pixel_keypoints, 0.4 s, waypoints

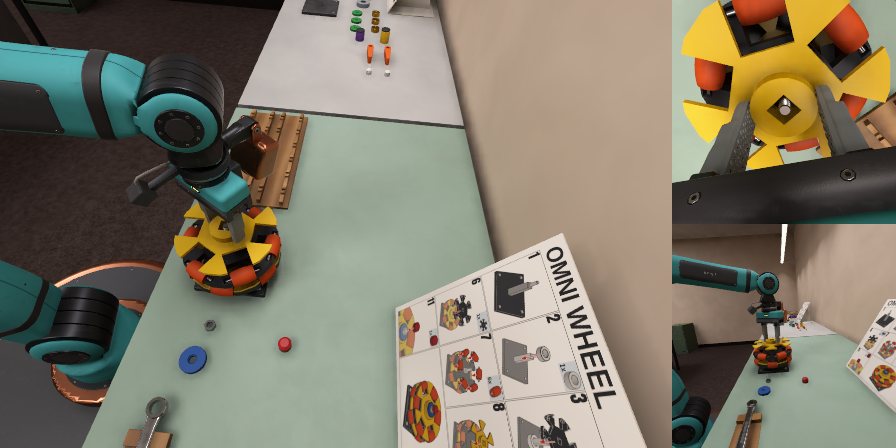R -182 1 557, -5 60 80, -80 -51 33, 51. Camera 581, 5 -60 -80

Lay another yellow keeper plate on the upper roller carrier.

R376441545405527541381500534
